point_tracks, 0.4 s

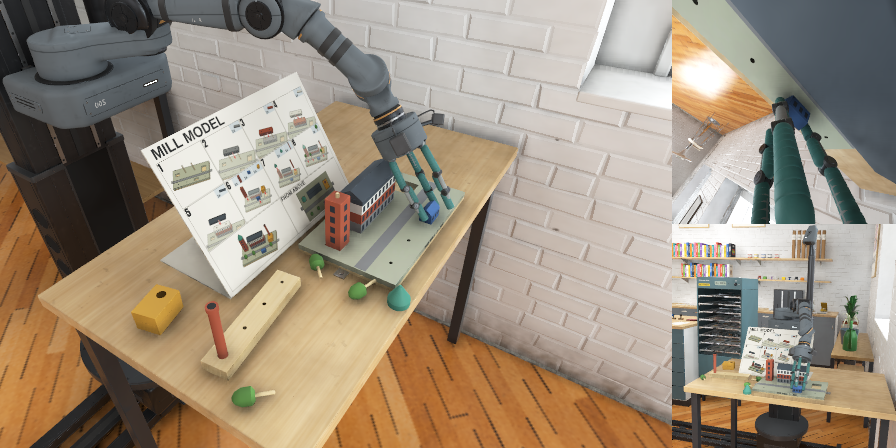R 210 -38 1022, 48 84 24, -69 19 70, 51. Base. Camera 650, 0 -79 -61
0: (408.6, 155.8, 0.992)
1: (448.0, 201.3, 0.997)
2: (420.3, 208.6, 1.047)
base: (0.000, 0.000, 0.000)

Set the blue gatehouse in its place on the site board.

0: (409.0, 155.5, 0.992)
1: (450.6, 200.6, 0.993)
2: (418.4, 208.9, 1.050)
